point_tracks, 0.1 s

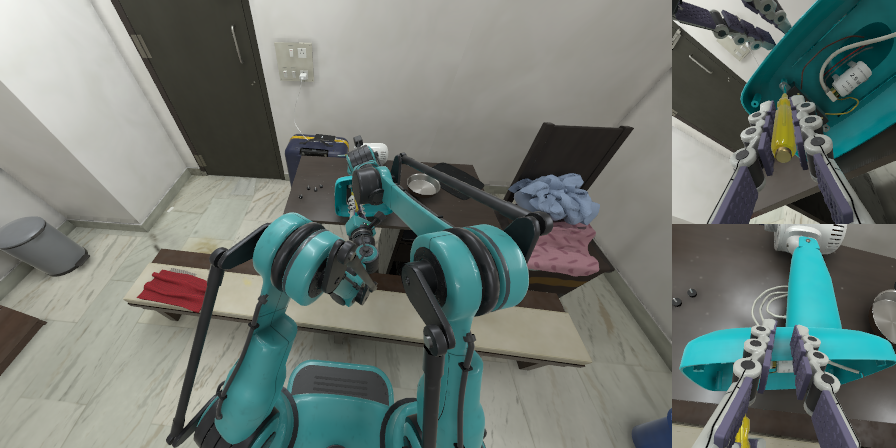R 95 -191 883, 11 -10 99, 99 8 -10, 17. L 67 -77 856, -8 -69 72, 85 33 41, 14. Camera 766, 0 -64 -77
0: (360.6, 166.7, 0.764)
1: (355.7, 170.8, 0.885)
2: (365.7, 171.4, 0.881)
10: (358.7, 224.6, 0.769)
11: (357.7, 203.1, 0.863)
12: (349.8, 199.6, 0.849)

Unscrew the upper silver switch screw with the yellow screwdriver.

0: (360.5, 167.1, 0.766)
1: (355.6, 171.4, 0.887)
2: (365.7, 172.1, 0.883)
10: (357.8, 224.1, 0.770)
11: (355.5, 200.8, 0.858)
12: (350.0, 201.2, 0.857)
